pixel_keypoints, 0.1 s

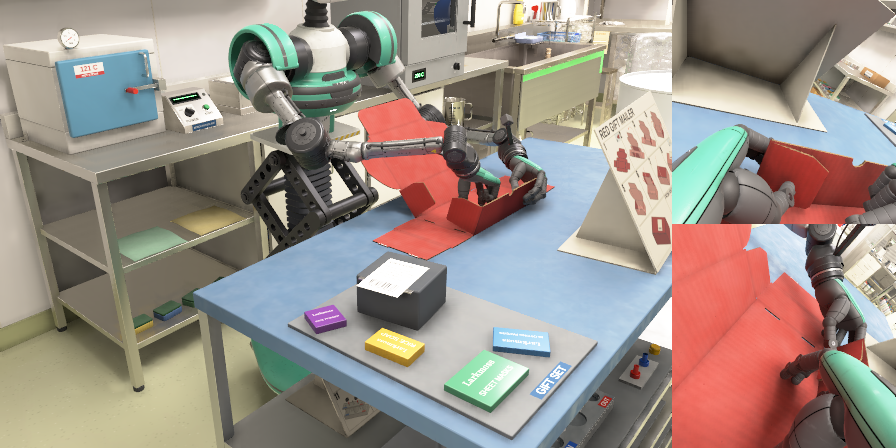R 325 -28 1460, 5 91 40, 71 -32 63, 89, tips 15 -6 125, 24 96 126, 6 98 124, -10 40 61, -21 39 55. L 446 -66 1492, -48 74 -47, -83 -20 53, 3, tips 16 -45 119, 22 -63 124, 6 -62 123, -10 -40 59, -21 -40 53. Base. Camera 1424, -3 -92 -39

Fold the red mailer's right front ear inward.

R637420503622501506645483500t500509501i500498500m500495501r500500498l500500498 L699409499680460497686461499t500492498i499508497m500507498r500499498l500499498 B500500500
